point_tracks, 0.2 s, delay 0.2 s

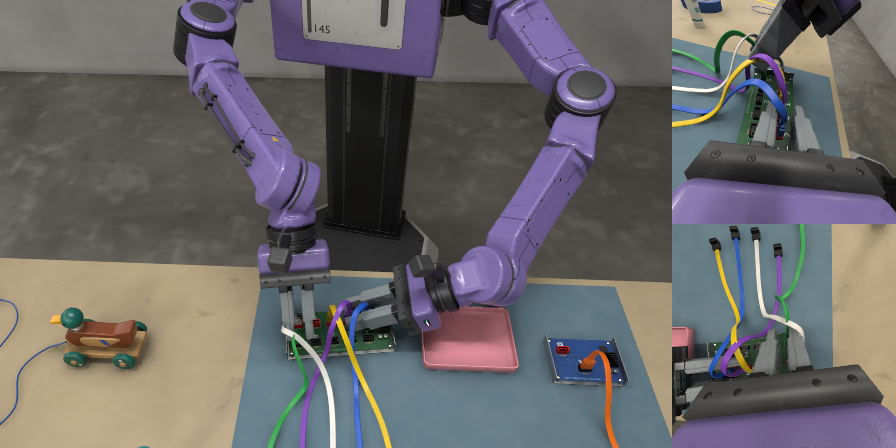R -51 148 790, 6 97 25, -99 8 -7, 16. L 29 136 844, -91 30 29, -2 -73 69, 23. Camera 1531, -1 -69 -72
0: (292.0, 246.7, 0.761)
1: (311.3, 326.4, 0.792)
2: (286.2, 328.7, 0.789)
10: (430.3, 291.9, 0.809)
11: (353.7, 300.8, 0.859)
12: (354.9, 324.5, 0.829)

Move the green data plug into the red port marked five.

0: (289.9, 248.4, 0.766)
1: (309.5, 329.3, 0.791)
2: (283.9, 331.7, 0.788)
10: (428.8, 297.8, 0.817)
11: (354.0, 306.8, 0.870)
12: (355.1, 330.8, 0.841)
